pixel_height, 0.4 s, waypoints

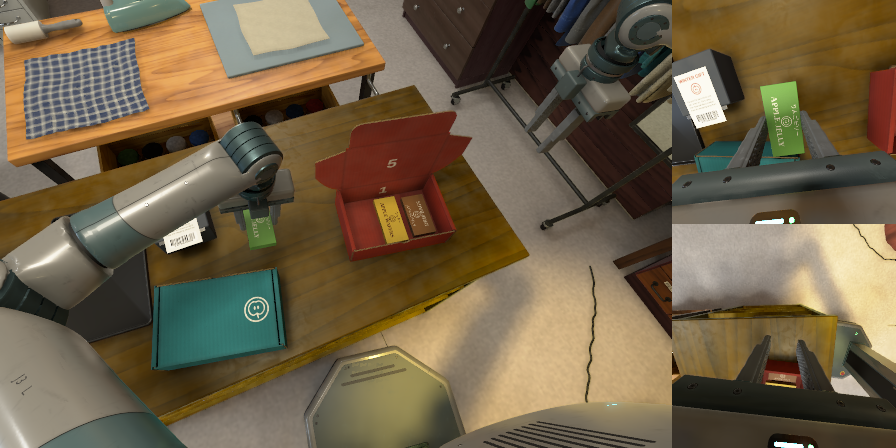R 450 540 461, 0 100 0, 22 0 -98, 44. L -131 660 311, -12 99 6, 96 10 27, 54. Base. Camera 781, 5 91 42, 100 -5 0

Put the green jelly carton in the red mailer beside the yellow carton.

R538136241500500500500 L334214120500504501498 B500500500
